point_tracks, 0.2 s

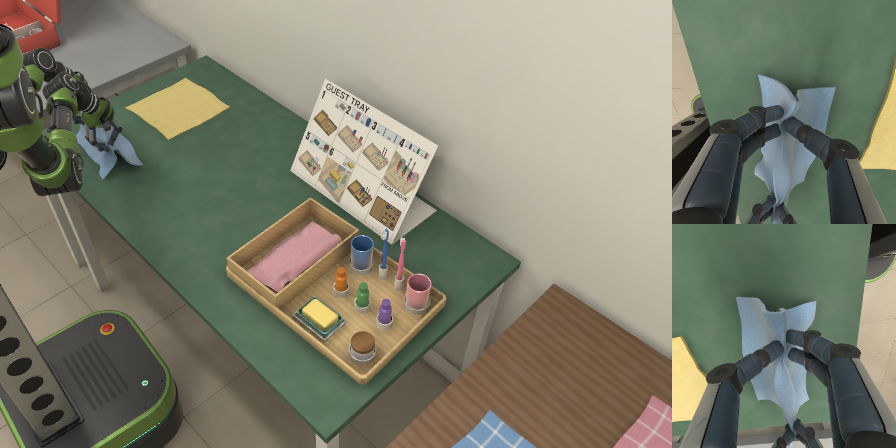R -680 -237 1919, -1 69 72, -77 46 -44, 1, tips 0 -8 142, 12 9 145, -12 11 145. L -788 -331 2008, 0 69 73, 77 -46 44, 0, tips 0 7 143, 12 -9 146, -12 -9 145. Base. Camera 1312, 0 -69 -72
0: (96.1, 110.6, 1.832)
1: (110.0, 142.0, 1.923)
2: (103.3, 144.9, 1.914)
3: (0.000, -0.008, 0.142)
4: (0.012, 0.009, 0.145)
5: (-0.012, 0.011, 0.145)
10: (70.7, 84.2, 1.921)
11: (85.1, 115.4, 2.013)
12: (79.1, 117.9, 2.004)
13: (0.000, 0.007, 0.143)
14: (0.012, -0.009, 0.146)
15: (-0.012, -0.009, 0.145)
base: (0.000, 0.000, 0.000)

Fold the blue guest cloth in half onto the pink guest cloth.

0: (93.8, 103.2, 1.814)
1: (107.7, 135.4, 1.905)
2: (101.4, 138.1, 1.896)
3: (0.000, 0.001, 0.138)
4: (0.012, 0.001, 0.141)
5: (-0.012, 0.003, 0.142)
10: (68.3, 76.9, 1.903)
11: (83.0, 108.8, 1.995)
12: (76.8, 111.3, 1.986)
13: (0.000, -0.002, 0.139)
14: (0.012, 0.001, 0.141)
15: (-0.012, 0.001, 0.141)
